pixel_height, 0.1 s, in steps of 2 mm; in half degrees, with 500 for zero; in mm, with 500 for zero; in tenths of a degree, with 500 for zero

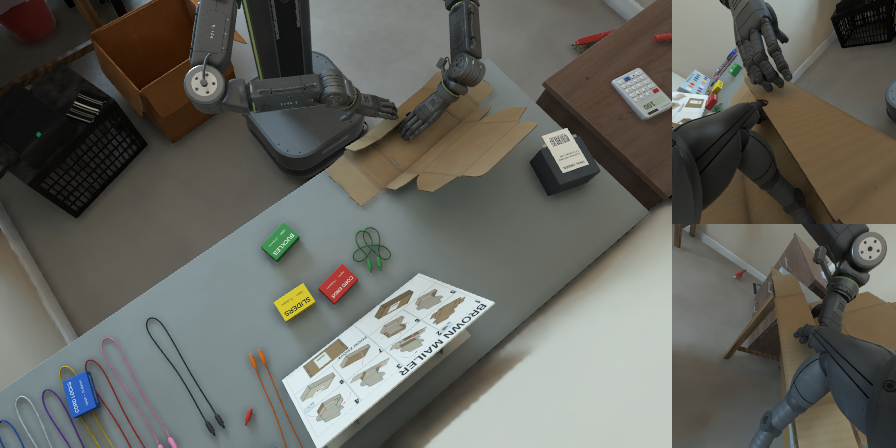R 102 1134 720, 5 100 0, 98 -5 19, 81, tips 12 -31 89, 18 110 90, 3 111 91, -13 113 86, -26 105 70. L 253 1162 718, -1 100 -2, 83 2 55, 81, tips 10 31 89, 18 -110 90, 1 -111 90, -11 -111 87, -26 -105 69. Base. Camera 1939, 1 94 33, 100 -1 0

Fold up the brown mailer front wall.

R366114401500503501500t500500500i500500500m500499500r500498502l499501500 L417122385502503500500t504495505i500500500m505505504r500500500l500500500 B500500500
